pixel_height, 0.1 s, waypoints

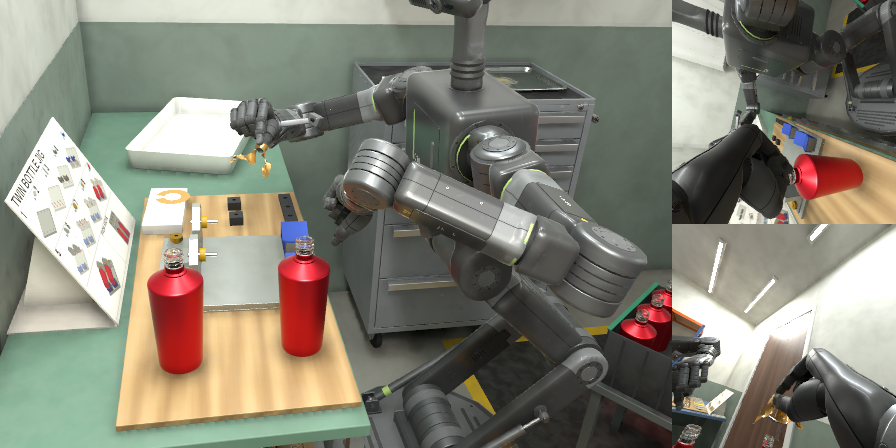R -116 433 1135, 4 28 -96, -20 -94 -28, 0, tips 15 39 124, 16 52 125, 7 44 72, -10 41 64, -21 40 57. L 24 510 929, -46 86 20, -32 5 -95, 0, tips 21 -44 80, 18 -48 125, 6 -43 74, -10 -40 66, -22 -38 60. Base. Camera 762, 2 46 89, 100 -5 0

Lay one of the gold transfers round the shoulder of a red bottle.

R275159308500484495500t500500499i500499500m500500499r500500500l500500500 L335237253t501499500i499500500m500500500r500500502l500500500 B500500500
